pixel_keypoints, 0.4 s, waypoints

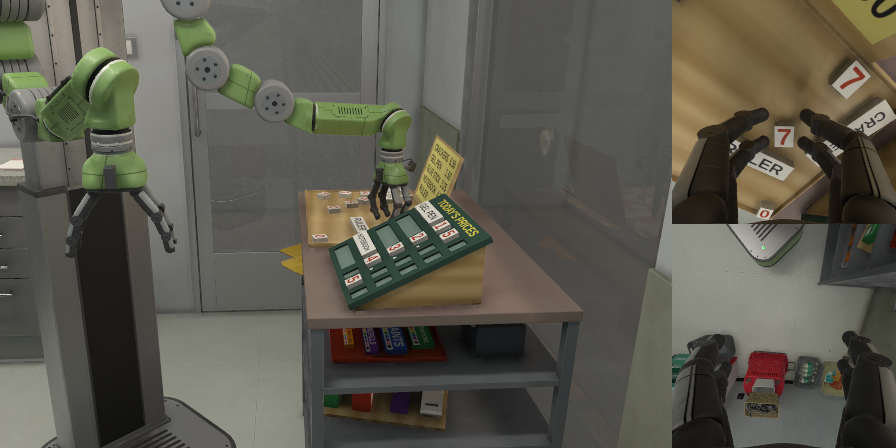R -338 30 1012, -1 95 32, 99 -4 16, 126, tips 18 -74 147, 18 74 147, -18 74 147, -18 -74 147. L 142 -23 1705, -1 95 32, 63 26 -74, 34, tips 18 25 147, 18 -25 147, -18 -25 147, -18 25 147. Base. Camera 565, 1 -95 -32

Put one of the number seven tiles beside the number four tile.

R280417500239530500334524500 L554431503558499505546492501t500495500i500505500m500505500r500495500
